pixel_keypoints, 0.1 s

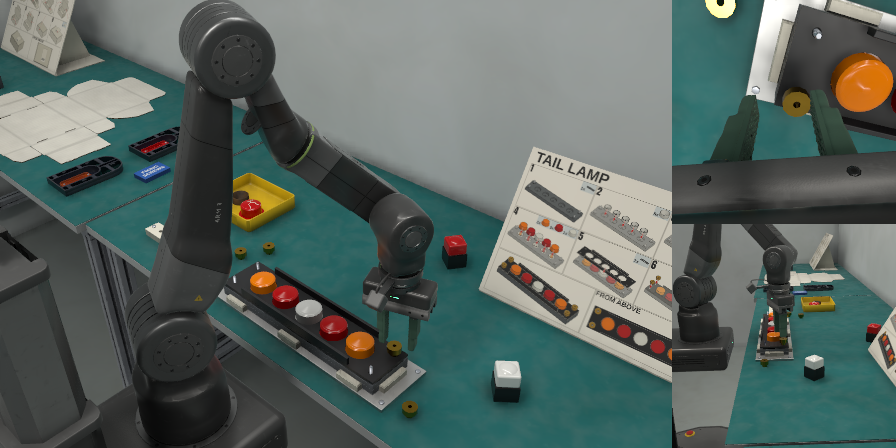R 103 190 1173, 2 83 56, -91 -21 35, 40. Base. Camera 902, -2 -83 -55

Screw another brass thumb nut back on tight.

R567598478582682489547685469 B500500500
